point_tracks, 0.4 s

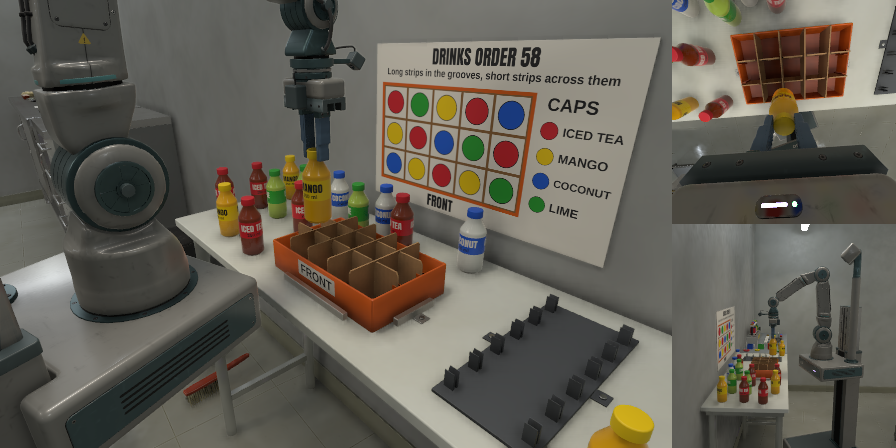R -35 -125 735, 3 92 39, 63 28 -73, 28. Base. Camera 434, -2 -92 -39
0: (311.5, 77.9, 0.689)
1: (306.9, 148.8, 0.753)
2: (323.5, 153.3, 0.718)
base: (0.000, 0.000, 0.000)

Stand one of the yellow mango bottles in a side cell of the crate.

0: (302.8, 97.6, 0.719)
1: (299.6, 164.2, 0.782)
2: (313.7, 168.9, 0.750)
